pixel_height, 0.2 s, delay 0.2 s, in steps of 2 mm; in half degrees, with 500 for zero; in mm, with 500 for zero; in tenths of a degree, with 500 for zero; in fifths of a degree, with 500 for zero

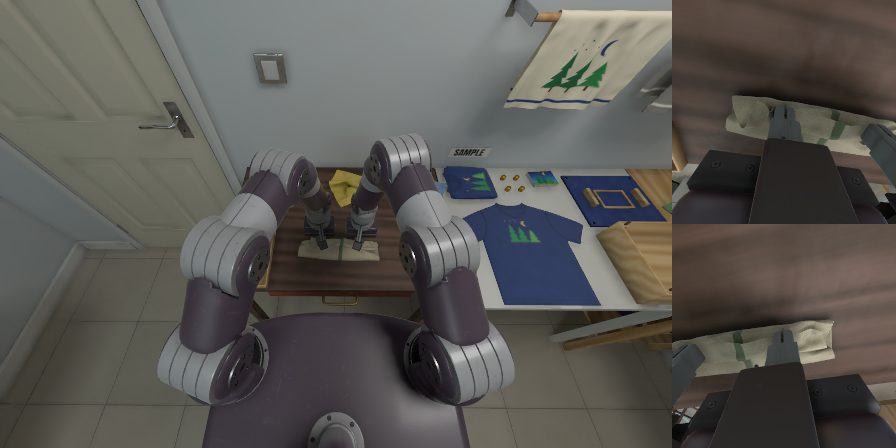R 79 804 440, 0 100 0, 100 0 -2, 2. L -51 804 445, 0 100 1, 100 0 -2, 2. Base. Head 0 57. Camera 1616, 0 84 54, 100 0 0

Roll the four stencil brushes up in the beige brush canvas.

R358237406 L321236406500500500498 B500500500
